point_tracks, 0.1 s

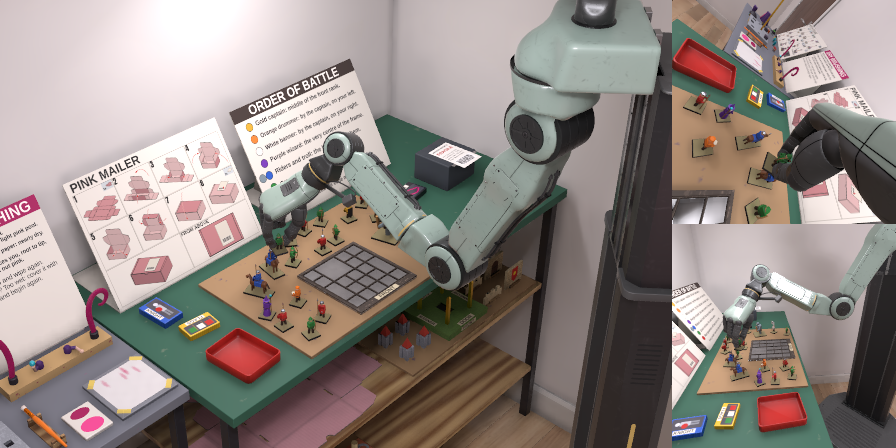R -125 36 2225, -14 71 69, -94 12 -32, 0, tips 19 43 148, 21 70 150, 8 53 77, -13 50 68. Base. Camera 1370, -1 -83 -55
0: (283.6, 199.4, 2.142)
1: (282.3, 238.7, 2.228)
2: (273.5, 239.9, 2.222)
3: (0.019, 0.043, 0.148)
4: (0.021, 0.070, 0.150)
5: (0.008, 0.053, 0.077)
6: (-0.013, 0.050, 0.068)
base: (0.000, 0.000, 0.000)

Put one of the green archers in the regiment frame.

0: (308.2, 208.3, 2.168)
1: (303.8, 247.9, 2.251)
2: (296.2, 250.2, 2.241)
3: (0.021, 0.053, 0.145)
4: (0.023, 0.061, 0.147)
5: (0.008, 0.054, 0.077)
6: (-0.013, 0.051, 0.068)
